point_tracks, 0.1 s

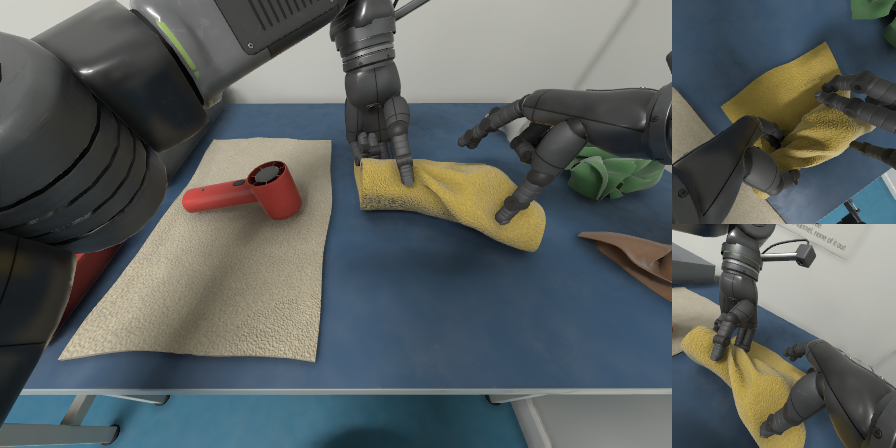R 189 -63 298, -27 46 85, -7 -89 46, 96, tips 15 -12 123, 24 106 124, 7 106 125, -10 40 66, -21 39 60. L 85 -56 308, 19 97 -13, -14 -11 -98, 34, tips 18 -22 125, 24 -73 125, 7 -70 125, -10 -43 56, -22 -42 51. Base. Head 0 20. Camera 1035, 0 -66 -75
0: (602.9, 80.4, 0.196)
1: (503.9, 212.8, 0.271)
2: (470.4, 139.2, 0.324)
3: (0.015, -0.012, 0.123)
4: (0.024, 0.106, 0.124)
5: (0.007, 0.106, 0.125)
6: (-0.010, 0.040, 0.066)
7: (-0.021, 0.039, 0.060)
10: (380.2, 96.7, 0.324)
11: (403.1, 173.5, 0.281)
12: (397.6, 185.6, 0.334)
13: (0.018, -0.022, 0.125)
14: (0.024, -0.073, 0.125)
15: (0.007, -0.070, 0.125)
16: (-0.010, -0.043, 0.056)
17: (-0.022, -0.042, 0.051)
base: (0.000, 0.000, 0.000)
head: (0.001, 0.348)

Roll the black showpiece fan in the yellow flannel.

0: (601.4, 81.6, 0.197)
1: (502.8, 213.0, 0.273)
2: (469.9, 139.5, 0.325)
3: (0.015, -0.008, 0.124)
5: (0.006, 0.106, 0.126)
10: (380.3, 96.9, 0.324)
11: (402.3, 175.4, 0.288)
12: (398.5, 184.2, 0.327)
13: (0.017, -0.044, 0.119)
14: (0.023, -0.062, 0.124)
15: (0.006, -0.060, 0.122)
16: (-0.010, -0.044, 0.056)
